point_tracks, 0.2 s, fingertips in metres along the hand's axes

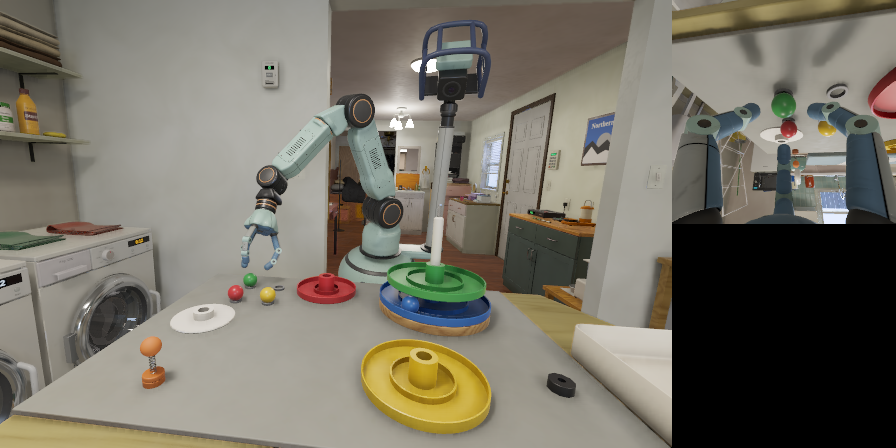R -227 105 820, -14 93 -34, 75 -13 -65, 62, tips 0 -39 147, 34 19 146, -33 19 147. Base. Camera 321, 2 -99 -17
0: (261.8, 220.5, 0.861)
1: (244.0, 261.8, 0.847)
2: (261.0, 260.6, 0.794)
3 thumb: (0.000, -0.039, 0.147)
4 index: (0.034, 0.019, 0.146)
5 middle: (-0.033, 0.019, 0.147)
base: (0.000, 0.000, 0.000)

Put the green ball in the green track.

0: (261.1, 225.3, 0.858)
1: (244.1, 266.7, 0.841)
2: (259.1, 265.9, 0.794)
3 thumb: (0.000, -0.033, 0.147)
4 index: (0.030, 0.017, 0.146)
5 middle: (-0.029, 0.017, 0.147)
